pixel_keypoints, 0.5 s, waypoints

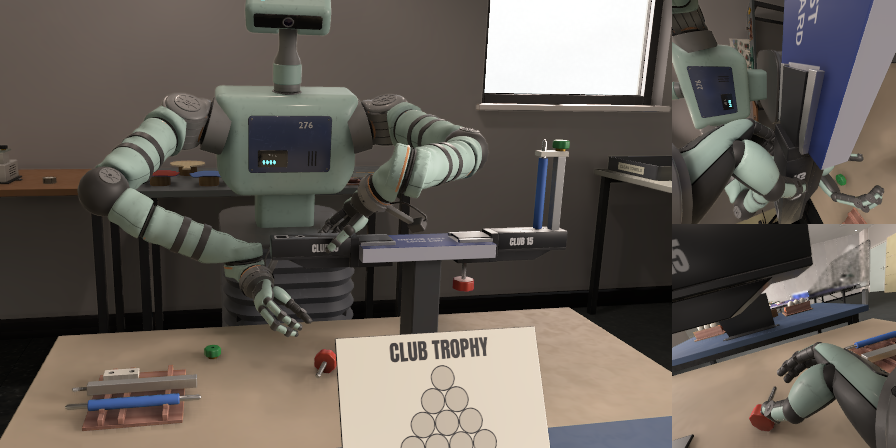R -62 172 1119, 81 56 -18, -32 15 -93, 37, tips 13 14 104, 18 64 105, 4 64 105. L -13 34 1120, -67 74 4, 18 22 -96, 34, tips 12 -13 105, 18 -59 105, 3 -60 105. Base. Camera 498, 2 -98 -22

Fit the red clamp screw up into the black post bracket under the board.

R409605487469657500460674503t500500500i500500500m500500500 L538450500494530507491522494t503466489i500520493m501512495 B500500500
